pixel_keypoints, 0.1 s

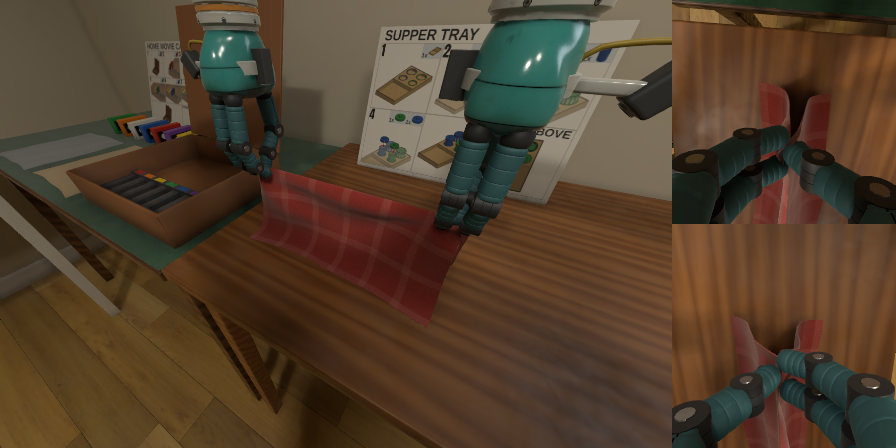R 122 -8 231, -1 79 62, -47 54 -70, 0, tips 0 -11 147, 12 4 146, -12 4 148. L -108 -85 329, 0 79 61, 46 -54 70, 0, tips 0 8 146, 12 -5 146, -12 -4 147. Base. Head 30 38. Camera 262, 0 -79 -62

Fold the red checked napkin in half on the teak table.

R794208153674491281675511265t500509496i500496498m500492497 L402218301433402350421411343t500492497i500504498m500506497 B500500500 E499500
